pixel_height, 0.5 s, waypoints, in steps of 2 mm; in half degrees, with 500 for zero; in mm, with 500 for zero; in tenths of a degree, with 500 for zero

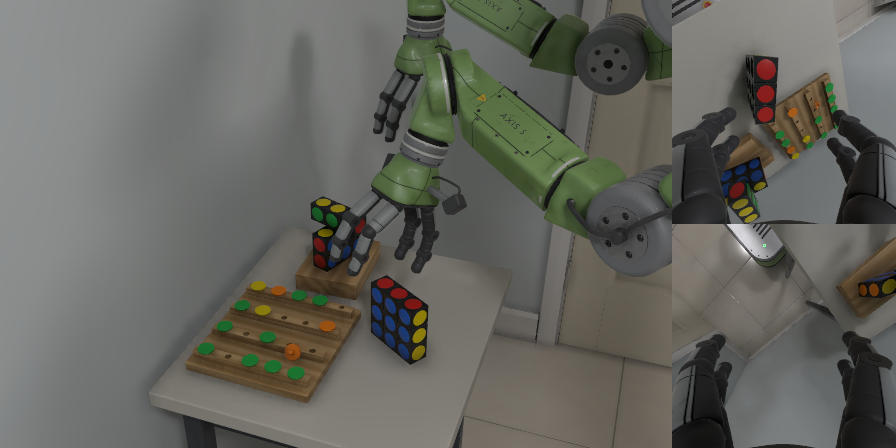R 132 552 1240, 0 100 0, -88 0 -48, 126, tips 18 -74 147, 18 74 147, -18 74 147, -18 -74 147. L 45 604 905, -35 92 -17, -72 -38 -58, 107, tips 19 62 147, 18 -62 147, -18 -62 147, -18 62 147. Base. Camera 1518, -1 52 86, 100 2 0

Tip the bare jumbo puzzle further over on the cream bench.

R421120483m500500500 L393257456451550511504t500502500i500498500m500498500r500502500 B500500500
